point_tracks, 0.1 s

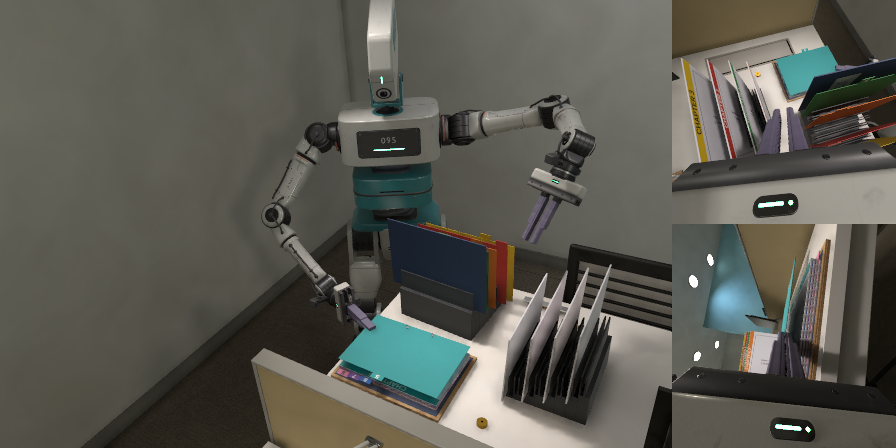R 101 304 1640, 51 38 -77, 10 86 50, 0. L 497 34 1428, -40 90 17, -68 -42 61, 11. Base. Camera 1891, -11 -86 -50
0: (348.1, 306.5, 1.733)
1: (369.4, 324.2, 1.635)
2: (369.9, 329.6, 1.645)
10: (551.7, 193.7, 1.408)
11: (524.3, 233.8, 1.438)
12: (535.2, 239.1, 1.419)
base: (0.000, 0.000, 0.000)

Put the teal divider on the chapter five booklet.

0: (348.1, 306.6, 1.733)
1: (369.4, 324.3, 1.635)
2: (369.9, 329.7, 1.645)
10: (566.7, 194.8, 1.428)
11: (542.0, 236.0, 1.448)
12: (553.8, 240.5, 1.430)
